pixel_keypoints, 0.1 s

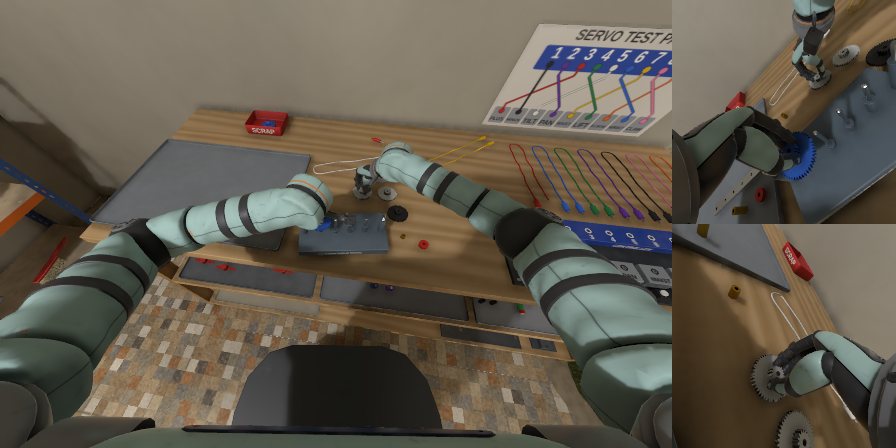R 86 -111 717, 0 57 82, -46 -73 50, 14, tips 12 26 105, 20 52 106, 5 52 106. L -40 -17 563, 0 56 83, 3 83 -56, 10, tips 14 -26 104, 21 -48 105, 5 -51 105. Base. Head 1 48. Camera 549, 0 -56 -83

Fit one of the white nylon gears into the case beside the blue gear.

R530403502527450507524445497t501512496i499493498m500495498 L480438502483494507483484496t501489497i498506498m500505498 B500500500
